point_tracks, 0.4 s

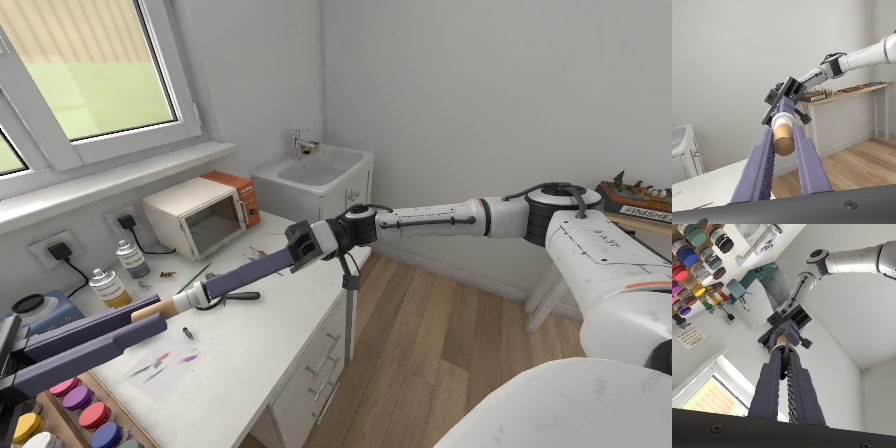R -164 88 344, -82 32 -47, 37 -33 -87, 10. L -227 113 307, 82 -32 48, 57 46 -68, 22. Base. Head -35 34. Camera 582, 0 -83 -56
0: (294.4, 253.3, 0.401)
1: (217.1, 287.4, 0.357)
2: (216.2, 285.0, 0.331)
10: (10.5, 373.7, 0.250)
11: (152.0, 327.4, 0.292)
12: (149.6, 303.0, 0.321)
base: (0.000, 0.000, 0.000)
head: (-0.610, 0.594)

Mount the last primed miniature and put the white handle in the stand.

0: (294.8, 252.7, 0.402)
1: (217.8, 286.4, 0.354)
2: (217.2, 284.7, 0.337)
10: (6.6, 374.7, 0.249)
11: (148.3, 321.2, 0.300)
12: (147.3, 309.6, 0.313)
base: (0.014, 0.000, 0.106)
